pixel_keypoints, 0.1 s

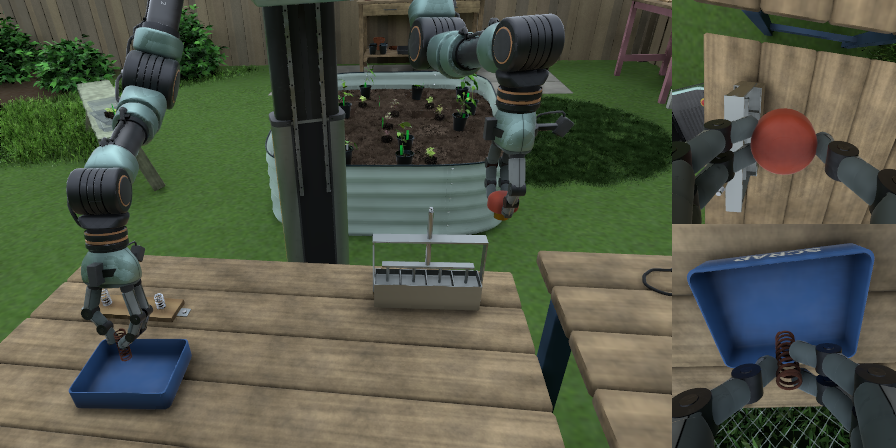R -348 179 740, 1 97 23, 99 2 -11, 8, tips 0 -12 145, 12 12 146, -12 13 146. L 267 -40 736, 5 86 50, -5 51 -86, 38, tips 0 29 146, 12 -26 146, -12 -26 146. Base. Camera 618, -4 -86 -50

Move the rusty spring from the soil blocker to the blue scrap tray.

R276557501279662500291663501t500510496i500493497m500493497 L677352502669469511662451494t500483495i500514496m500513496
